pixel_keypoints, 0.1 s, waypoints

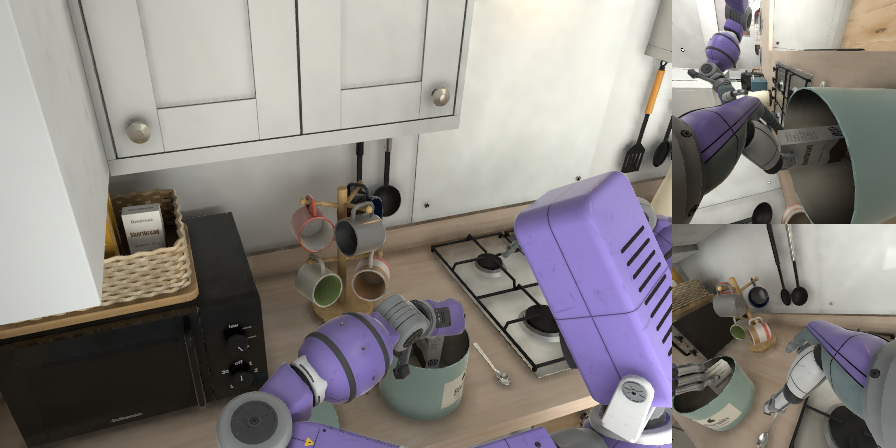R 392 83 1108, -63 78 5, -50 -45 74, 59, tips 15 -4 124, 15 98 126, 6 43 74, -10 40 66. L 192 194 1051, -6 16 98, -99 9 -8, 13, tips 16 -28 124, 18 -66 125, 7 -45 63, -10 -43 56. Camera 877, 0 -85 -53

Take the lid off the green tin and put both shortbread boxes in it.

R725491500701572502674545498t500500500i501500500m500500500r500500500 L611670520590666518599665517t502473490i502526490m500500500r500501501
